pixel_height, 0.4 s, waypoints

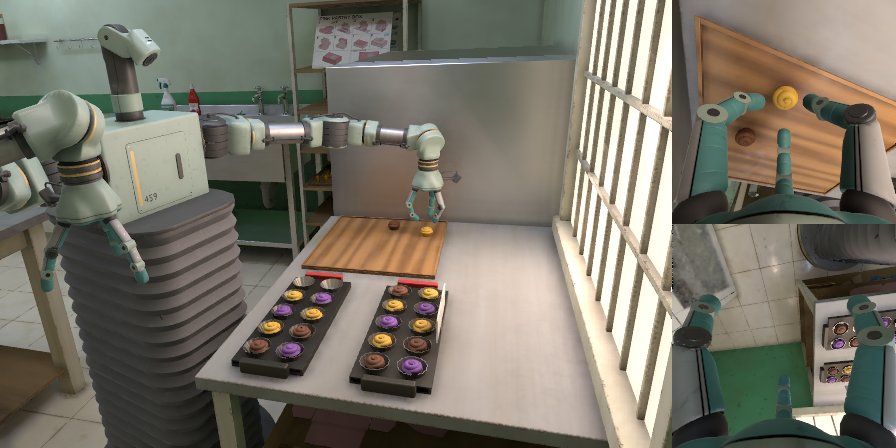R -398 344 758, 0 100 0, 81 0 59, 142, tips 0 -82 147, 71 41 147, -71 41 147. L 253 551 1487, 0 100 0, 57 0 -82, 50, tips 0 33 146, 29 -16 147, -28 -16 146. Base. Camera 623, -2 35 94, 100 5 0

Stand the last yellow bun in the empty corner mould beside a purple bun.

R102267279500500500500 L425226036500500500499t500500500i500500500m500500500 B500500500
